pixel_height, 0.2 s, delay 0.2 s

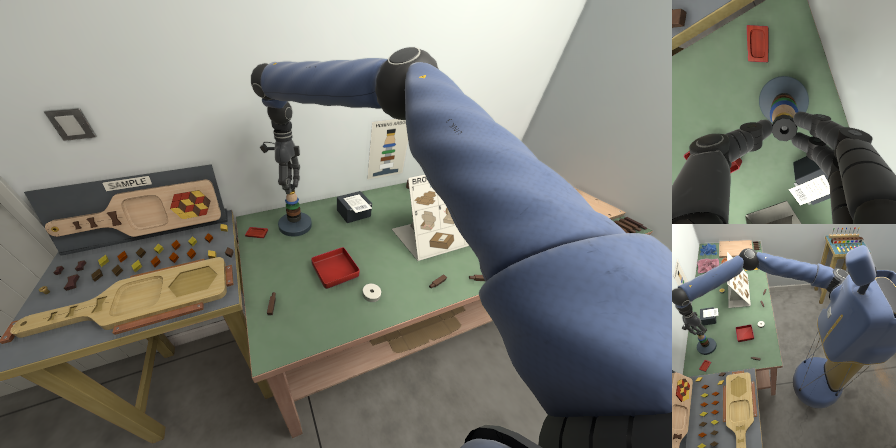R -174 499 845, 0 100 0, 15 0 99, 25, tips 0 -26 177, 15 22 178, -15 21 178. Base. Head -17 39. Camera 700, 0 63 77, 100 0 0

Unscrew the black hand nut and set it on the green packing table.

R289184198500405499483t500514495i500491497m500492497 B500500500 E500500
